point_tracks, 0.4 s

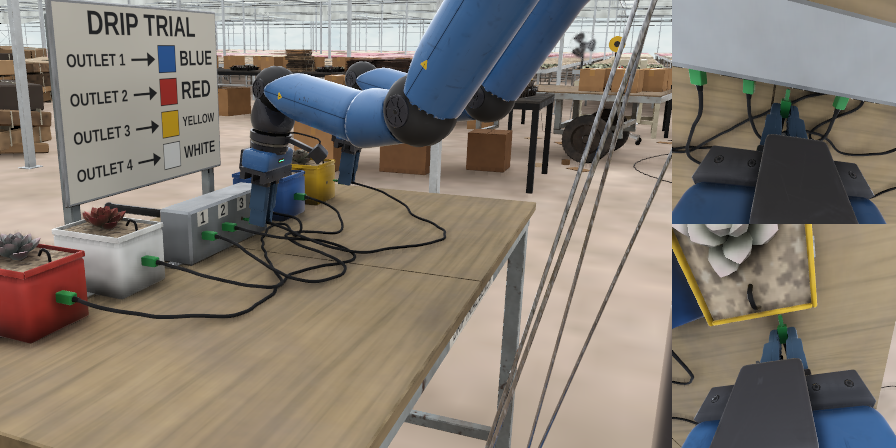R 25 -103 1537, -15 94 31, 40 -23 89, 12. L -131 -12 1187, -15 94 31, 40 -23 89, 12. Base. Camera 1144, 1 -97 -25
0: (354.1, 125.2, 1.500)
1: (343.1, 178.6, 1.523)
2: (348.5, 176.2, 1.551)
10: (268.0, 149.2, 1.149)
11: (264.5, 214.0, 1.201)
12: (255.4, 218.0, 1.173)
base: (0.000, 0.000, 0.000)

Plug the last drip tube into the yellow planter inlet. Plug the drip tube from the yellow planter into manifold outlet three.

0: (346.8, 127.5, 1.496)
1: (337.1, 180.5, 1.524)
2: (340.6, 179.0, 1.541)
10: (265.1, 149.8, 1.165)
11: (260.1, 214.4, 1.211)
12: (254.4, 216.9, 1.193)
